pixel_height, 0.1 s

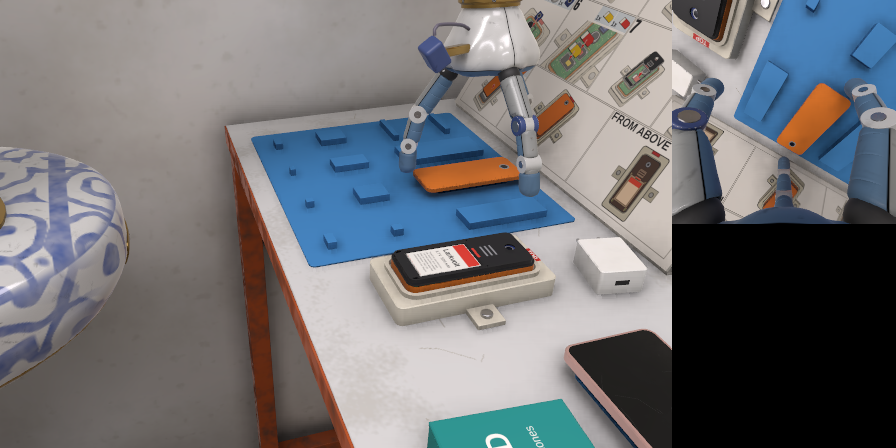R 149 295 604, 5 98 -19, -29 19 94, 142, tips 0 -79 147, 68 40 147, -69 40 147. Camera 337, 0 52 85, 100 1 0

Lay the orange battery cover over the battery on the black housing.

R485167035500500500499i500500500m500500500
